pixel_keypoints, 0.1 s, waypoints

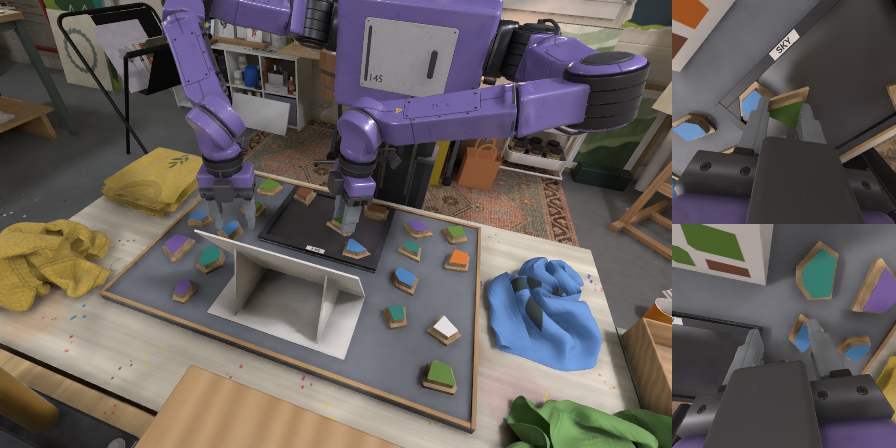R -206 -7 689, -4 77 63, -100 1 -6, 53. L 18 -7 703, -15 76 63, -33 -64 70, 34. Base. Camera 552, 4 -74 -67

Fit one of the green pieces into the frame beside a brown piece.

R325427479358508474327496500 L469380619458448583475457617 B500500500
